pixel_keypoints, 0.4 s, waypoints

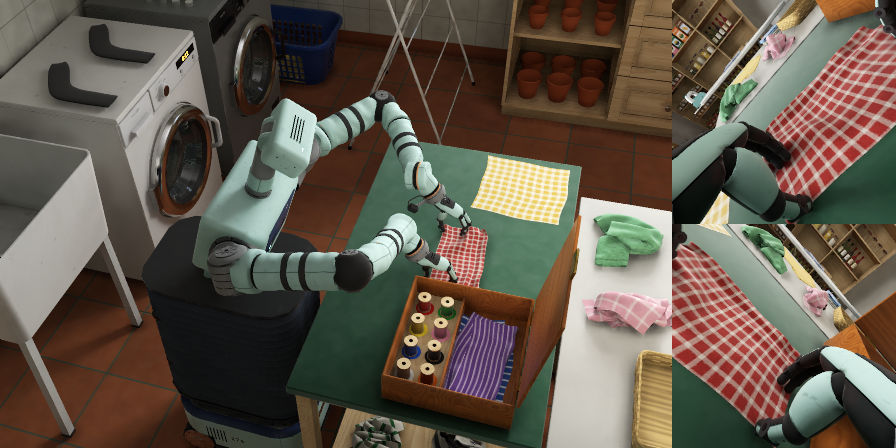R 272 152 2036, 10 72 69, 94 15 -29, 42, tips 13 12 105, 17 67 105, 3 66 106. L 329 18 2170, 10 72 68, -95 -13 28, 41, tips 13 -12 104, 18 -67 105, 4 -66 105. Base. Camera 1550, -5 -72 -69

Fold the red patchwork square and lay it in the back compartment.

R602538501591582500611588502t500500500i500500500m500500500 L615462501602506501626511500t500500500i500500500m500500500 B500500500
